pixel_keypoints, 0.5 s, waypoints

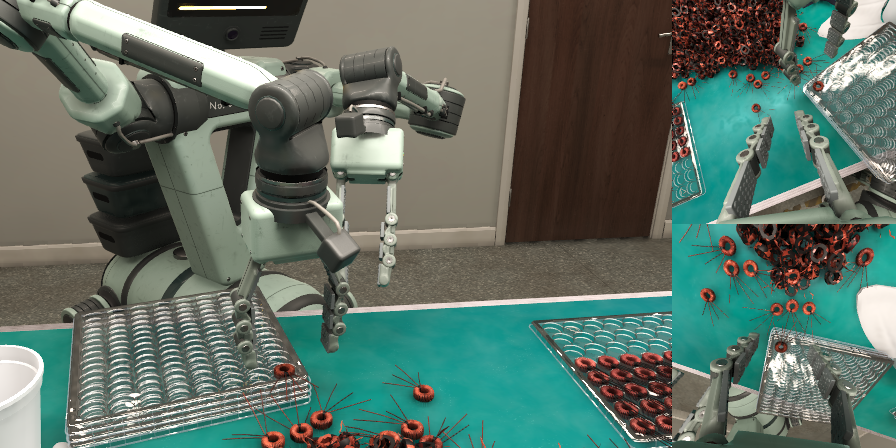R -46 119 612, -4 89 45, -94 12 -33, 72. L 31 50 691, -5 98 -20, -100 -3 9, 34. Camera 408, 0 -94 -35

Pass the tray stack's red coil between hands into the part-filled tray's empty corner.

R464587477490713493424734506 L530414500
